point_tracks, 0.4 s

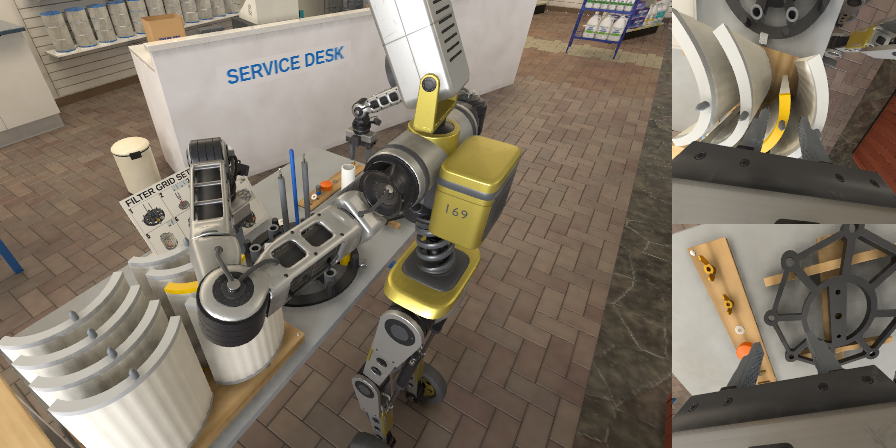R 96 -256 1517, 1 78 63, 81 37 -46, 60. L -218 42 798, 0 76 66, 83 36 -42, 40. Base. Camera 887, 0 -77 -63
0: (360.3, 130.1, 1.441)
1: (350.8, 155.4, 1.536)
2: (367.9, 161.3, 1.499)
10: (218.3, 196.8, 0.719)
11: (240.4, 248.8, 0.785)
12: (219.7, 237.6, 0.810)
base: (0.000, 0.000, 0.000)

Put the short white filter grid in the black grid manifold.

0: (360.3, 130.1, 1.442)
1: (350.8, 155.4, 1.536)
2: (367.9, 161.3, 1.499)
10: (209.7, 209.1, 0.711)
11: (232.0, 261.8, 0.773)
12: (212.0, 249.9, 0.801)
